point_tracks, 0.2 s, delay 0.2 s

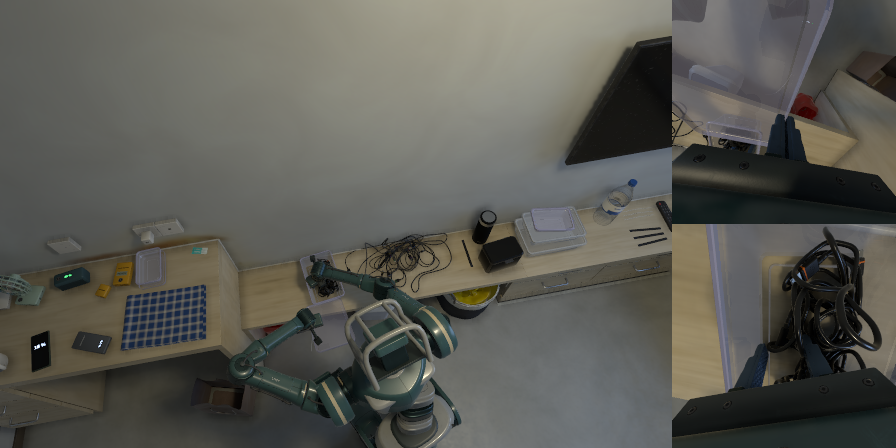R -85 282 2128, -5 39 92, 84 -47 25, 47. L -107 429 1852, 3 37 93, -95 28 -9, 1. Base. Camera 1998, -7 -50 -86
0: (317.4, 274.9, 2.018)
1: (311.1, 285.6, 2.120)
2: (323.0, 278.6, 2.136)
10: (306.7, 321.4, 1.741)
11: (306.7, 327.1, 1.852)
12: (311.7, 325.5, 1.853)
base: (0.000, 0.000, 0.000)

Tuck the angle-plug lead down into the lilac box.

0: (317.2, 275.1, 2.017)
1: (311.0, 285.5, 2.119)
2: (322.5, 278.7, 2.135)
10: (306.7, 321.4, 1.741)
11: (306.8, 327.1, 1.852)
12: (311.5, 325.6, 1.853)
